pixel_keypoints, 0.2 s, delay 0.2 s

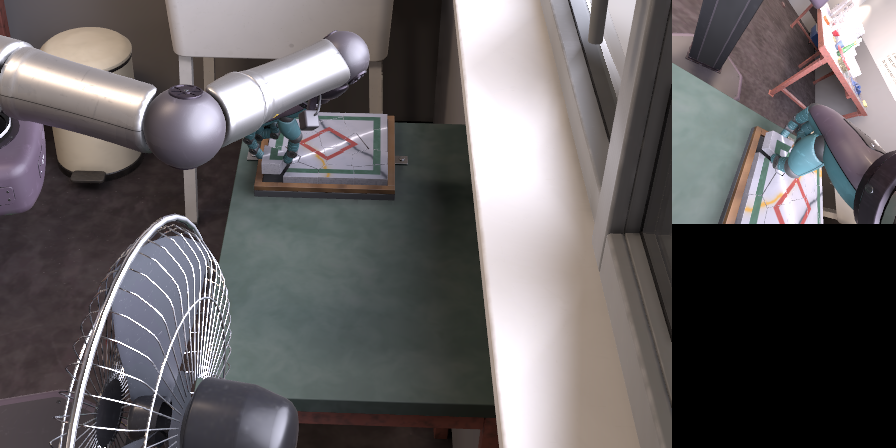R -100 -112 1791, 2 66 75, -97 -16 16, 18, tips 16 24 124, 16 70 125, 7 45 63, -10 43 56, -22 41 51. Base. Camera 1052, 1 -80 -60

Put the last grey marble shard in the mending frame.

R433318503445403504431400502t501516496i501484496m500500500r500500500l500500500 B500500500
